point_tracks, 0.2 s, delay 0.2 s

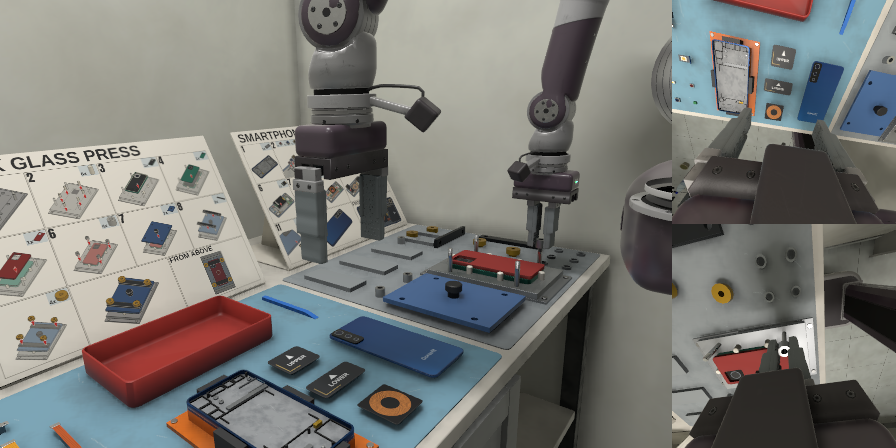R 363 27 852, 3 97 25, 76 14 -64, 16. L 10 16 523, 3 97 26, 65 -22 73, 88. Base. Camera 322, -4 -97 -25
0: (545.5, 171.1, 0.821)
1: (529.8, 236.9, 0.863)
2: (550.7, 240.2, 0.840)
10: (341.3, 124.9, 0.492)
11: (373.8, 226.3, 0.563)
12: (310.0, 250.1, 0.484)
base: (0.000, 0.000, 0.000)

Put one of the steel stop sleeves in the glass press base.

0: (544.7, 183.1, 0.827)
1: (530.8, 248.3, 0.867)
2: (547.8, 251.2, 0.848)
10: (341.2, 125.0, 0.492)
11: (373.6, 226.3, 0.563)
12: (309.9, 250.2, 0.484)
